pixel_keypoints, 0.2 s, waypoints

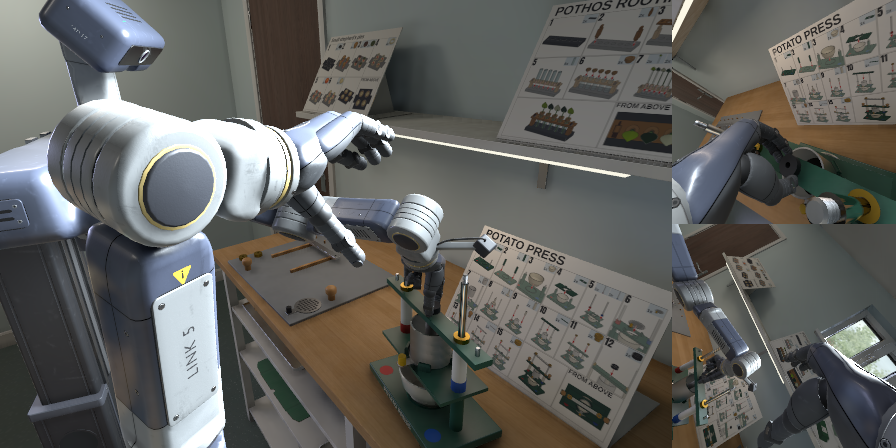R 23 -21 422, 61 48 63, 10 -84 54, 96, tips 15 -12 123, 21 106 124, 4 106 125, -13 107 122, -28 104 102. L 179 151 793, 5 93 37, -34 36 -87, 24, tips 15 -27 124, 24 -67 125, 6 -65 124, -10 -40 66, -21 -39 59. Base. Camera 675, -6 -93 -37

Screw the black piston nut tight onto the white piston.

R438358500517543500526403500 L595532500592623510594611491t504465486i497518494m499513494r500500498l501500497 B500500500
